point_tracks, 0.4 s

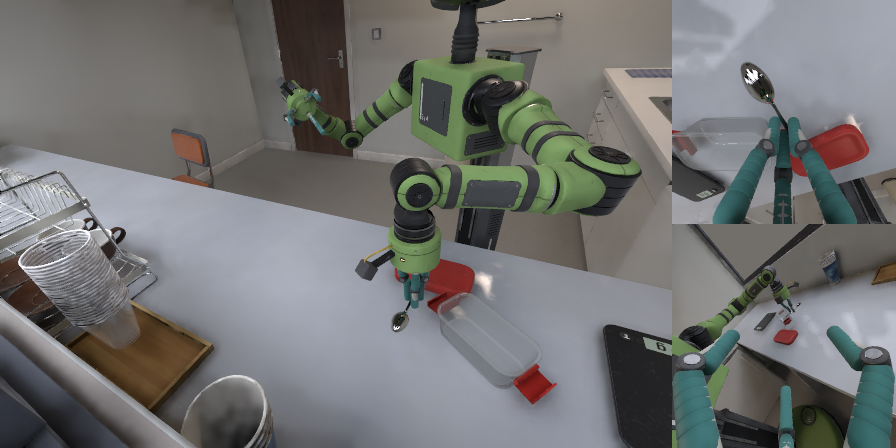R -68 -297 885, 33 62 -71, -94 29 -19, 102. L 144 134 575, 13 84 53, -79 -23 57, 11. Camera 526, -9 -82 -57
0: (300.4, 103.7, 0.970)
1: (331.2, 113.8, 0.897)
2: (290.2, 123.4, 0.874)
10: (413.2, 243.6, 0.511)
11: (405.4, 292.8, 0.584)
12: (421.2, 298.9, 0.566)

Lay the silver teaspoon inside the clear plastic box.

0: (300.4, 103.7, 0.970)
1: (331.3, 113.8, 0.896)
2: (290.3, 123.4, 0.874)
10: (431.4, 238.2, 0.486)
11: (424.3, 291.5, 0.555)
12: (436.1, 293.0, 0.548)
